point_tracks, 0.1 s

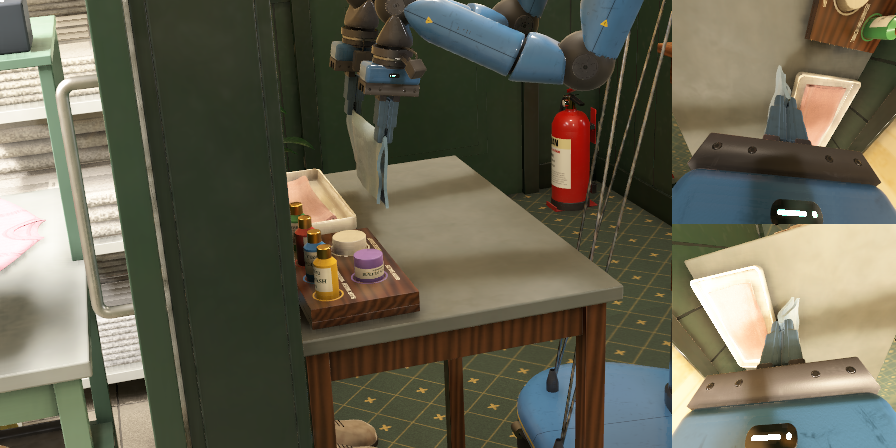R 32 -223 1973, -9 95 31, 97 1 25, 4. L 82 -154 1773, -9 95 31, -97 -1 -25, 4. Base. Camera 649, -7 -93 -35
0: (357.6, 44.1, 1.936)
1: (345.6, 106.5, 1.970)
2: (357.9, 107.0, 1.976)
10: (389.9, 64.6, 1.736)
11: (375.6, 133.6, 1.770)
12: (389.1, 134.1, 1.776)
base: (0.000, 0.000, 0.000)

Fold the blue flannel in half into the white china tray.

0: (351.1, 42.5, 1.943)
1: (338.0, 104.4, 1.977)
2: (348.0, 105.1, 1.983)
10: (383.1, 62.8, 1.743)
11: (367.8, 131.3, 1.777)
12: (378.9, 132.1, 1.782)
